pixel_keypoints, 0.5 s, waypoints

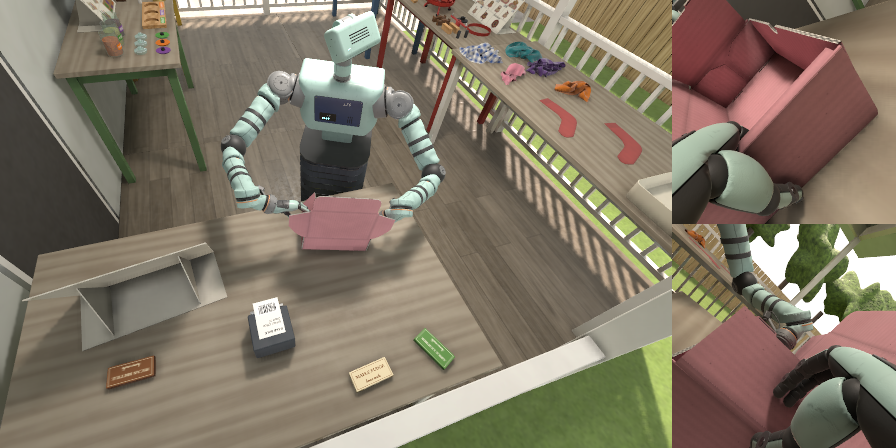R -123 -23 1157, 37 53 76, 93 -22 -30, 35, tips 13 15 105, 18 62 105, 3 63 105. L 114 45 1271, -8 61 79, 99 -3 12, 6, tips 12 -37 104, 17 -55 104, 4 -56 104. Base. Camera 1839, 7 -61 -79

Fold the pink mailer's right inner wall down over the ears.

R458473540460505537478501543t500500500i500503501m500500500 L533488502531517501526517502t501490496i500504499m500500501 B500500500
